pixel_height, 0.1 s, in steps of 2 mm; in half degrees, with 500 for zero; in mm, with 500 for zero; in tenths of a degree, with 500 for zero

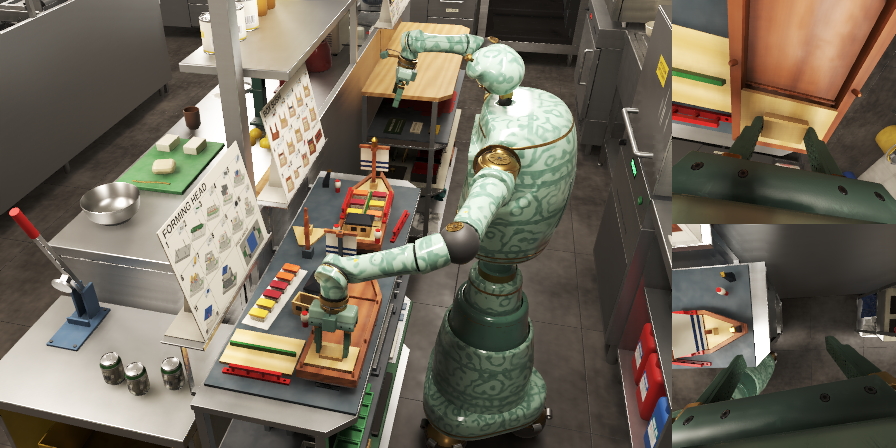R 198 902 2115, -26 97 2, 8 0 100, 110. L -31 1111 1076, -5 98 -20, 97 0 -25, 57. Base. Camera 2081, -1 57 82, 100 2 0

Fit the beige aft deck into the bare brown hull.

R395096589 L331350483500500500490
